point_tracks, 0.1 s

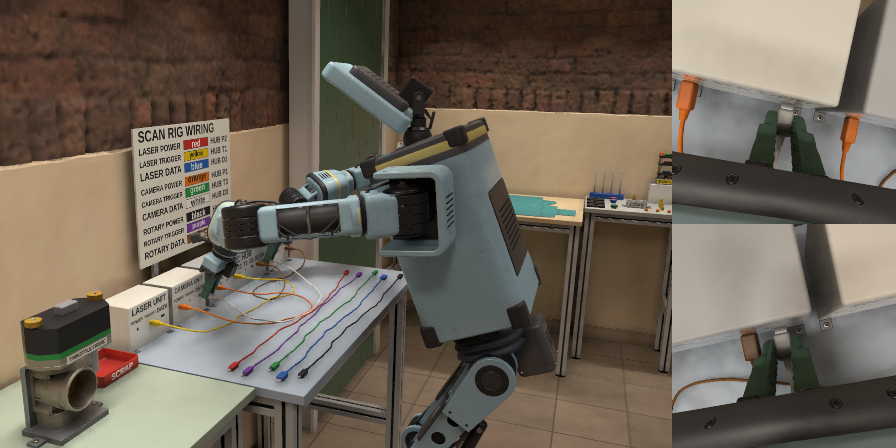R -213 109 2044, -40 85 36, 37 -21 91, 16. L -343 183 1721, -40 85 35, 36 -21 91, 16. Base. Camera 1454, 1 -97 -23
0: (281.8, 225.3, 2.001)
1: (265.3, 258.7, 2.027)
2: (270.5, 255.8, 2.060)
10: (222.1, 254.1, 1.679)
11: (210.6, 289.2, 1.738)
12: (203.3, 293.3, 1.705)
base: (0.000, 0.000, 0.000)

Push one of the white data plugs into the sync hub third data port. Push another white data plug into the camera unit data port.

0: (278.5, 225.4, 2.005)
1: (263.1, 257.9, 2.039)
2: (266.0, 256.3, 2.057)
10: (218.2, 254.0, 1.683)
11: (205.1, 289.9, 1.735)
12: (201.0, 292.1, 1.717)
